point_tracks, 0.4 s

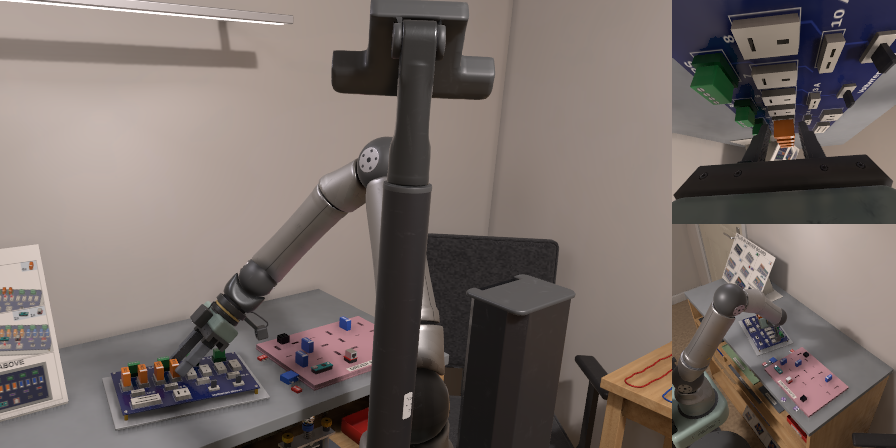R -301 269 1200, -66 73 -13, 44 24 -86, 41. Base. Camera 625, 4 -97 -25
0: (221.9, 315.3, 1.216)
1: (175.6, 355.5, 1.227)
2: (182.7, 369.3, 1.174)
base: (0.000, 0.000, 0.000)

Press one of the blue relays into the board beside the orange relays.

0: (236.5, 291.7, 1.217)
1: (193.3, 334.9, 1.230)
2: (202.2, 347.7, 1.178)
